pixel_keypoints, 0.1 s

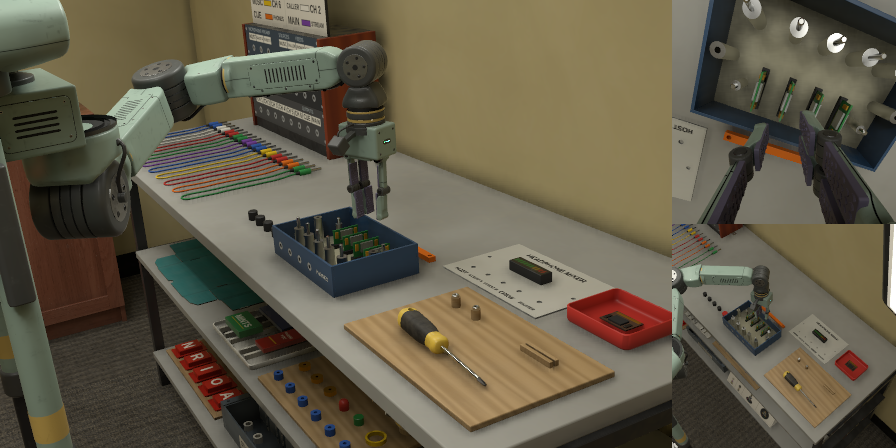R 62 -30 1471, 8 94 34, -72 -18 67, 30. Base. Camera 576, -8 -94 -34

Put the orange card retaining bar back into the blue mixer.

R538368507556469511529466503
